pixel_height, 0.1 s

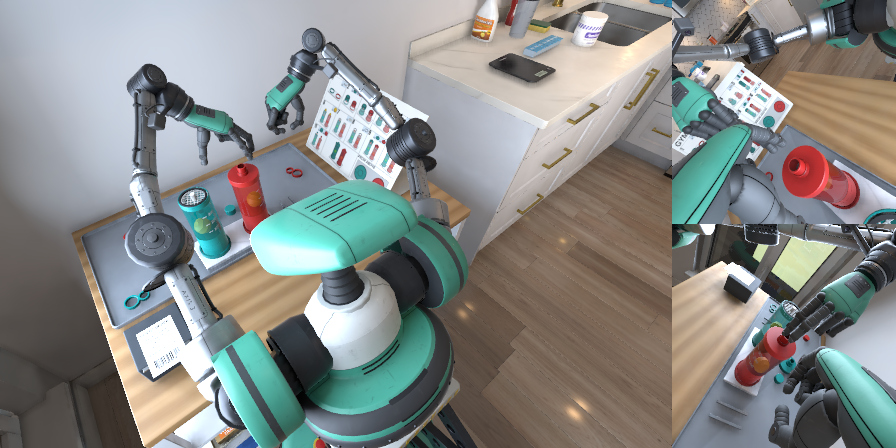R -134 510 765, 1 100 -1, -84 1 -54, 5, tips 17 32 106, 18 62 108, 7 43 74, -10 41 66, -22 39 59. L -276 514 668, 1 100 3, -98 1 -22, 94, tips 15 7 124, 24 -101 125, 6 -101 125, -10 -40 66, -21 -39 60. Base. Camera 786, -1 75 66, 100 2 0

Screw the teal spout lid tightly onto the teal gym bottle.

R287131276500500500501t500500500i499500500m500500500r500500500l501500499 L208158276507490502499t500500500i500500500m500500500l500500500 B500500500
